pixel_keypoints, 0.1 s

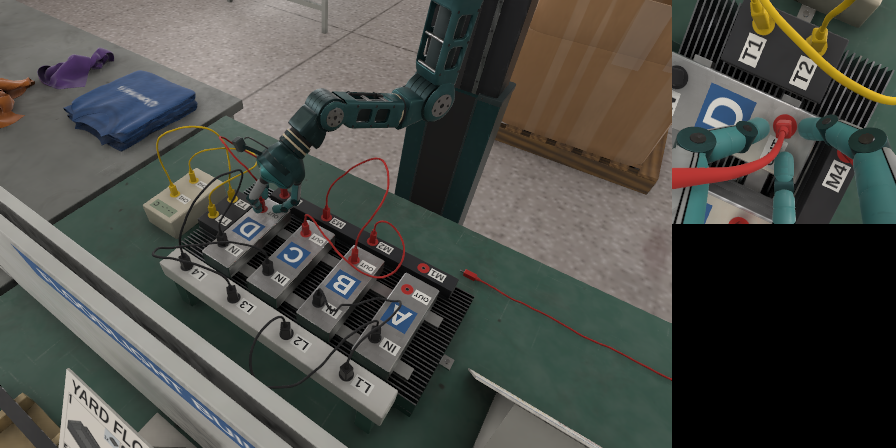R -149 -45 906, -38 62 69, 61 -40 68, 30, tips 0 -24 152, 20 12 152, -19 11 152. Base. Camera 769, 3 -67 -74

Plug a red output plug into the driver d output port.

R449397484423465482442451488t500500499i500500500m497502501 B500500500
